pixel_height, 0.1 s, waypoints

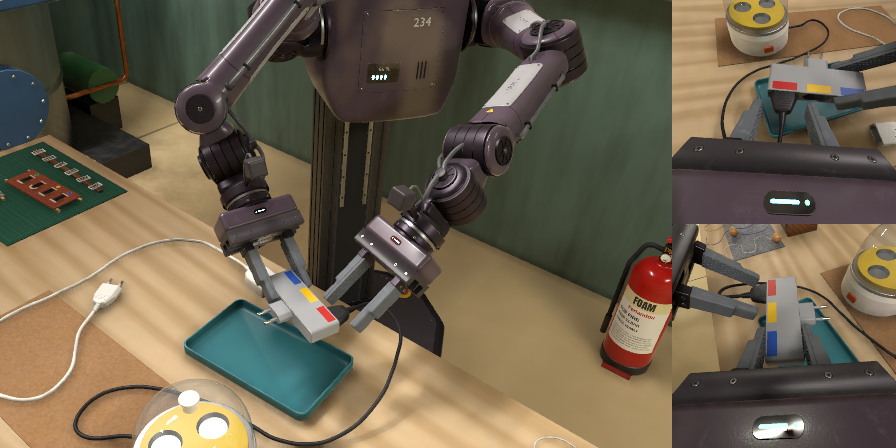R -36 567 672, 46 56 -69, -83 0 -56, 41. L 44 569 637, -66 59 -46, -56 0 83, 52. Camera 671, 3 57 82, 100 -5 0

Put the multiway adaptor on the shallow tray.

R282289097500499500490 L363286129500500500510
